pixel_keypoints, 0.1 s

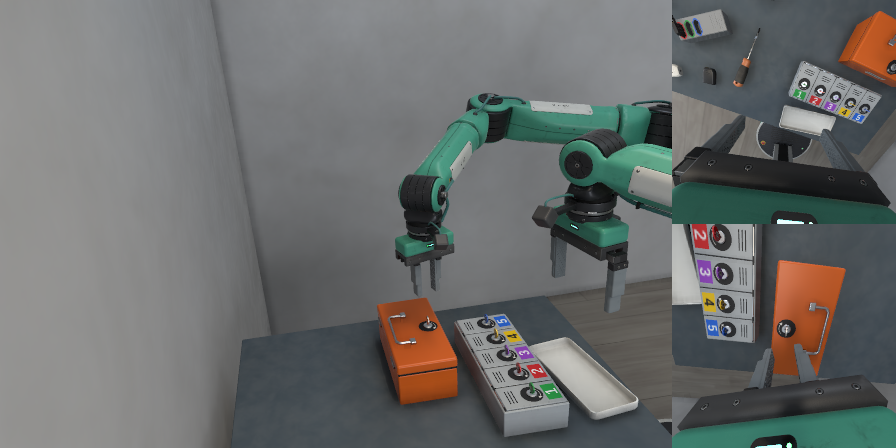R 189 131 1138, 11 91 39, -92 24 -31, 30. L 388 97 853, 11 92 38, -29 -34 90, 110. Camera 763, -11 -92 -38

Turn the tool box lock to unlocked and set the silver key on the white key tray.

R585525500599599496577606503 L750485500
